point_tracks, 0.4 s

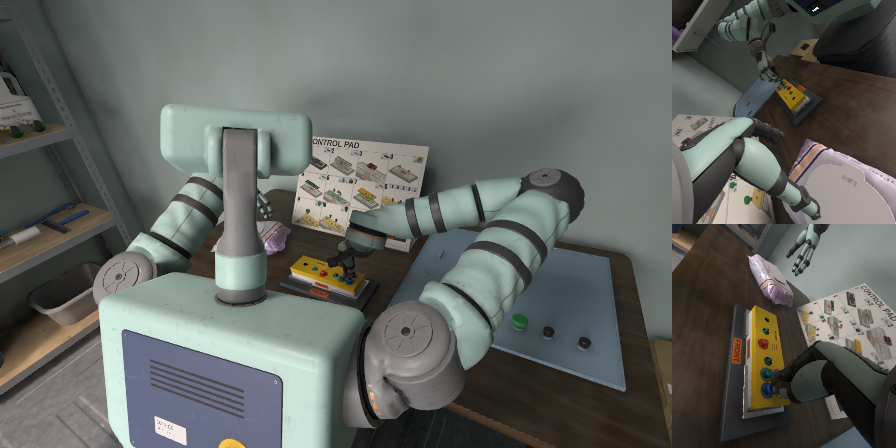R 32 117 797, 9 85 52, -34 -47 82, 0, tips 12 38 104, 17 43 106, 4 41 104. L -241 -33 992, 9 85 52, -88 -18 45, 81, tips 13 10 103, 18 -89 104, 3 -90 105. Base. Camera 1342, -9 -85 -52
0: (344.5, 229.9, 0.735)
1: (350.0, 275.0, 0.789)
2: (346.9, 270.1, 0.805)
3: (0.012, 0.038, 0.104)
4: (0.017, 0.043, 0.106)
5: (0.004, 0.041, 0.104)
10: (243.4, 173.8, 0.930)
11: (240.1, 208.9, 1.014)
12: (266.4, 214.5, 0.969)
13: (0.013, 0.010, 0.103)
14: (0.018, -0.089, 0.104)
15: (0.003, -0.090, 0.105)
base: (0.000, 0.000, 0.000)

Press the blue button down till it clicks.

0: (344.5, 236.4, 0.743)
1: (350.0, 280.6, 0.798)
2: (346.9, 275.5, 0.814)
3: (0.013, 0.040, 0.103)
4: (0.017, 0.039, 0.104)
5: (0.004, 0.041, 0.105)
10: (243.3, 173.8, 0.929)
11: (240.0, 208.9, 1.014)
12: (266.3, 214.5, 0.969)
